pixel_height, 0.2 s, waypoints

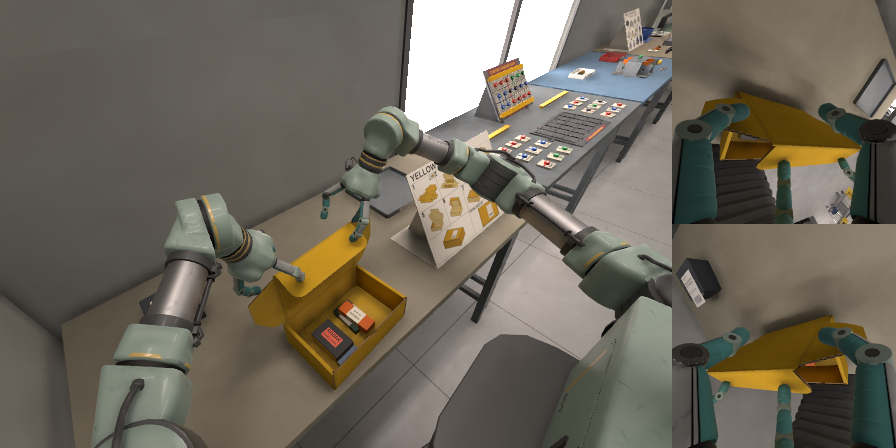R -9 467 571, -42 89 -17, 90 38 -22, 91, tips 0 -52 147, 45 26 147, -49 29 146. L -159 467 421, 17 89 42, -22 -38 90, 91, tips 0 52 147, 45 -26 146, -49 -28 146. Base. Camera 703, -4 64 77, 100 6 0

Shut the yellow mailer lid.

R345226224488509483498t500500500i500500500m505499501 L275275226483491487497t500500500i500500500m505501500 B500500500
